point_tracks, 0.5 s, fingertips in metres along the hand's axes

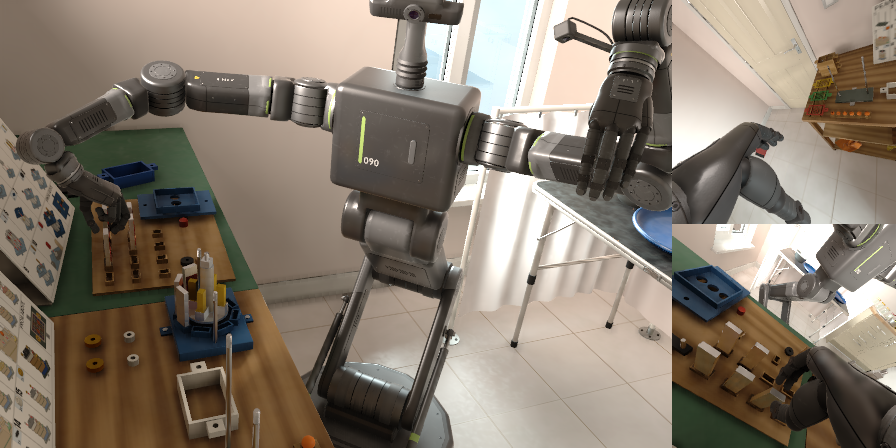R -496 6 1400, -8 88 47, 94 -8 32, 22, tips 15 28 124, 23 65 126, 6 65 126, -10 40 66, -21 39 59. L 357 -71 915, -8 88 47, 40 -40 82, 96, tips 15 12 123, 21 -106 124, 4 -106 125, -13 -107 122, -28 -104 102. Base. Camera 816, 8 -88 -47
0: (99.5, 174.6, 1.343)
1: (93.9, 226.4, 1.393)
2: (114.6, 224.8, 1.406)
3 thumb: (0.015, 0.028, 0.124)
4 index: (0.023, 0.065, 0.126)
5 middle: (0.006, 0.065, 0.126)
6 ring: (-0.010, 0.040, 0.066)
7 little: (-0.021, 0.039, 0.059)
10: (613.8, 88.9, 0.859)
11: (592.6, 158.9, 0.963)
12: (585.9, 187.0, 0.868)
13 thumb: (0.015, 0.012, 0.123)
14 index: (0.021, -0.106, 0.124)
15 middle: (0.004, -0.106, 0.125)
16 ring: (-0.013, -0.107, 0.122)
17 little: (-0.028, -0.104, 0.102)
base: (0.000, 0.000, 0.000)

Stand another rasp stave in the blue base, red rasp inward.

0: (100.0, 181.1, 1.349)
1: (94.8, 232.4, 1.399)
2: (114.7, 230.8, 1.412)
3 thumb: (0.015, 0.031, 0.124)
4 index: (0.023, 0.063, 0.126)
5 middle: (0.006, 0.063, 0.126)
10: (613.6, 89.0, 0.858)
11: (592.5, 159.0, 0.963)
12: (585.8, 187.1, 0.867)
